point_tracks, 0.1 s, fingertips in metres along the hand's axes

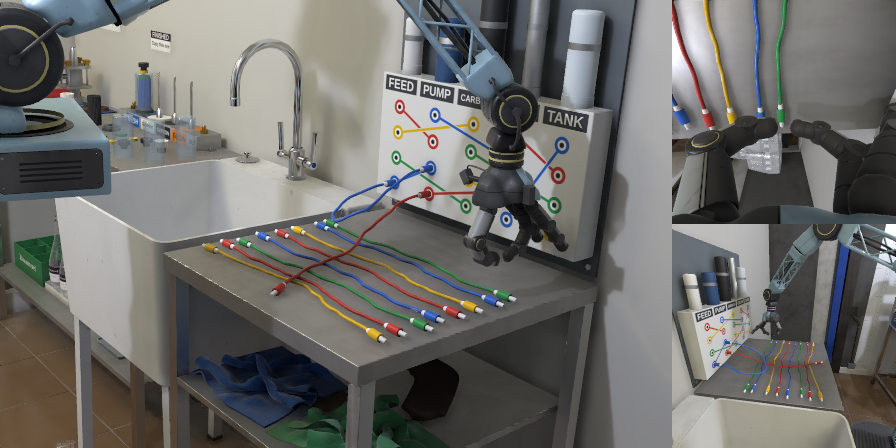R 293 66 1557, 1 95 32, 82 -19 54, 15, tips 0 -20 158, 30 125 157, 0 18 160, -30 125 157. Base. Camera 1436, 5 -95 -30
0: (503.2, 195.3, 1.519)
1: (492.6, 262.0, 1.548)
2: (506.7, 257.9, 1.567)
3 thumb: (0.000, -0.020, 0.158)
4 index: (0.030, 0.125, 0.157)
5 middle: (0.000, 0.018, 0.160)
6 ring: (-0.030, 0.125, 0.157)
base: (0.000, 0.000, 0.000)

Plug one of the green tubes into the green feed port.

0: (503.0, 210.8, 1.530)
1: (489.8, 276.6, 1.558)
2: (505.8, 274.0, 1.572)
4 index: (0.030, 0.124, 0.157)
6 ring: (-0.030, 0.124, 0.157)
